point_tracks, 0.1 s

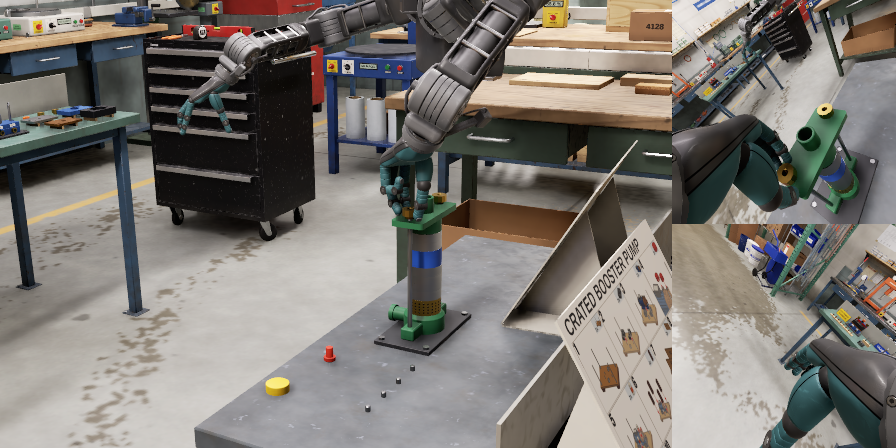R -336 -244 2335, 2 95 30, -100 3 -2, 96, tips 15 -12 123, 21 106 124, 4 106 125, -13 107 122. L 121 -24 1485, 3 96 29, 47 25 -85, 30, tips 15 -24 124, 24 -69 126, 6 -69 125, -10 -40 66. Base. Camera 663, -2 -95 -30
0: (201.5, 81.7, 2.300)
1: (227.2, 127.6, 2.337)
2: (182.1, 129.0, 2.334)
3: (0.015, -0.012, 0.123)
4: (0.021, 0.106, 0.124)
5: (0.004, 0.106, 0.125)
6: (-0.013, 0.107, 0.122)
10: (408.8, 136.2, 1.449)
11: (417.4, 211.8, 1.463)
12: (400.9, 204.7, 1.506)
13: (0.015, -0.024, 0.124)
14: (0.024, -0.069, 0.126)
15: (0.006, -0.069, 0.125)
16: (-0.010, -0.040, 0.066)
base: (0.000, 0.000, 0.000)

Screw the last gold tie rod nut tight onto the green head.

0: (201.5, 81.7, 2.300)
1: (227.2, 127.6, 2.337)
2: (182.1, 128.9, 2.334)
10: (409.6, 136.0, 1.451)
11: (423.0, 210.1, 1.472)
12: (396.0, 205.9, 1.499)
14: (0.024, -0.070, 0.125)
15: (0.006, -0.070, 0.125)
